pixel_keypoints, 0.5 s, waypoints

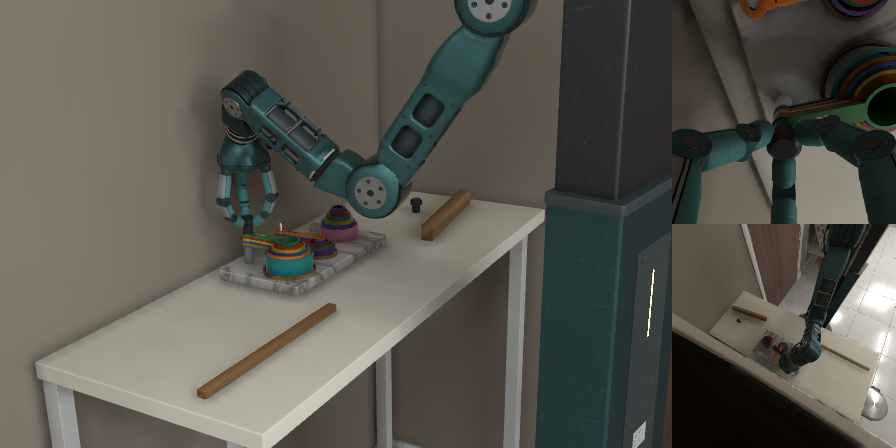R -158 -12 1598, 3 95 31, 25 30 -92, 18, tips 0 -17 151, 15 9 151, -15 9 151. Base. Camera 590, -3 -95 -31

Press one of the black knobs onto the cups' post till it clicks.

R407391500409483502413495498t500496500i503502500m497502500 B500500500
